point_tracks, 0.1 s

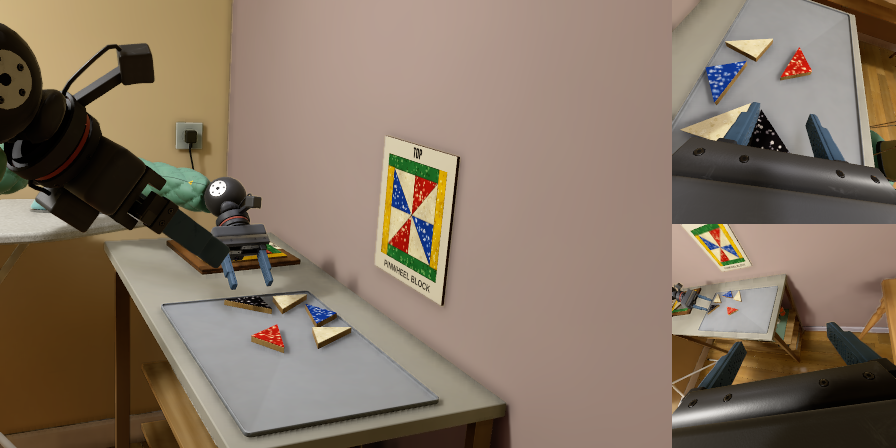R -142 2 645, 48 47 74, 68 33 -65, 110. L -167 111 1453, 32 80 -51, -88 5 -47, 64. Base. Camera 540, 7 -97 -24
0: (69.2, 151.9, 0.556)
1: (134.6, 202.2, 0.688)
2: (214.8, 252.3, 0.603)
10: (234.9, 230.3, 1.514)
11: (229.7, 281.4, 1.433)
12: (269.6, 277.6, 1.472)
base: (0.000, 0.000, 0.000)

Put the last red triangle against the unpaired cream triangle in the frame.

0: (69.4, 151.4, 0.556)
1: (134.8, 201.7, 0.687)
2: (215.2, 251.7, 0.603)
10: (244.3, 238.4, 1.470)
11: (234.3, 291.0, 1.389)
12: (276.8, 288.2, 1.420)
